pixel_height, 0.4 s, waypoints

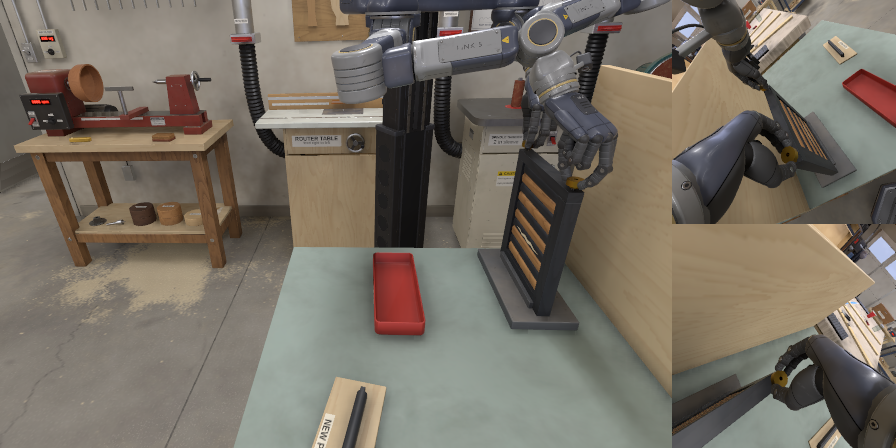R 403 261 640, 0 100 0, 50 0 -87, 19, tips 17 28 124, 24 61 125, 6 62 126, -10 40 59, -21 39 54. L 417 261 860, 0 100 1, 8 -1 100, 19, tips 15 -27 124, 23 -62 125, 6 -60 125, -10 -40 61, -21 -40 55. Base. Camera 578, -1 47 88, 100 3 0

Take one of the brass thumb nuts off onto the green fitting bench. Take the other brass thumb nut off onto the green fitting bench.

R577175319500435499486t500521493i499491497m500489495r500501497l500501498 L529139317500434500485t503480494i499510497m500511495r500499496l500499497 B500500500
